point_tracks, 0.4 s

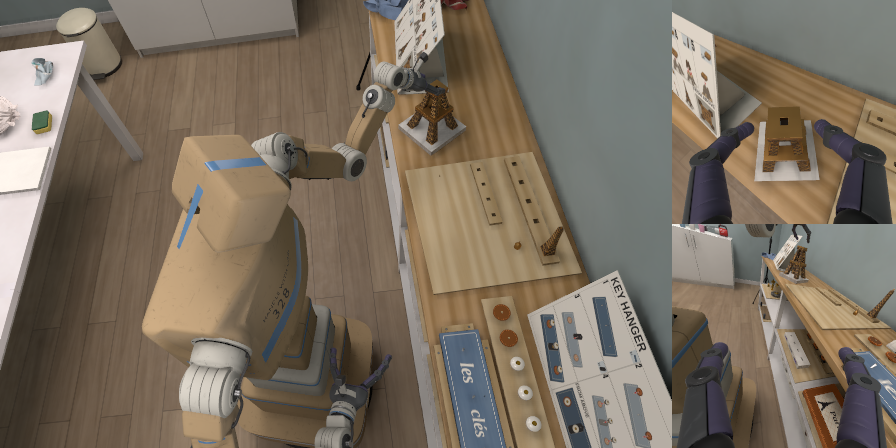R 62 340 1257, 28 -63 72, 94 3 -34, 126, tips 0 -74 146, 0 74 147. L 305 -448 1556, 66 -13 74, 62 65 -44, 71, tips 0 44 146, 0 -43 146. Base. Camera 1381, -9 -50 -86
0: (346.7, 396.4, 1.170)
1: (332.5, 351.7, 1.282)
2: (386.8, 358.7, 1.232)
3: (0.000, -0.074, 0.146)
4: (0.000, 0.074, 0.147)
10: (410.2, 78.8, 1.466)
11: (440.8, 89.8, 1.536)
12: (420.6, 75.1, 1.576)
13: (0.000, 0.044, 0.146)
14: (0.000, -0.043, 0.146)
base: (0.000, 0.000, 0.000)

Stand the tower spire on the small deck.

0: (346.8, 396.5, 1.170)
1: (332.6, 351.7, 1.282)
2: (386.9, 358.7, 1.232)
10: (409.8, 73.8, 1.447)
11: (440.9, 85.3, 1.516)
12: (420.3, 70.4, 1.557)
14: (0.000, -0.043, 0.147)
